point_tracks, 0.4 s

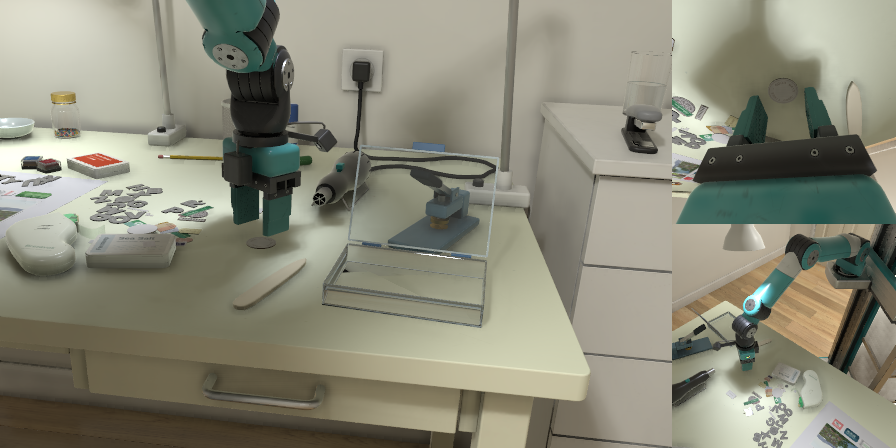R -99 -7 861, -4 94 35, 73 26 -63, 48. Camera 1076, 3 -94 -35
0: (259.5, 127.3, 0.819)
1: (243.2, 210.9, 0.882)
2: (277.4, 224.2, 0.839)

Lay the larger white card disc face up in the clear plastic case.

0: (259.4, 131.4, 0.820)
1: (243.3, 214.4, 0.884)
2: (277.4, 228.0, 0.841)
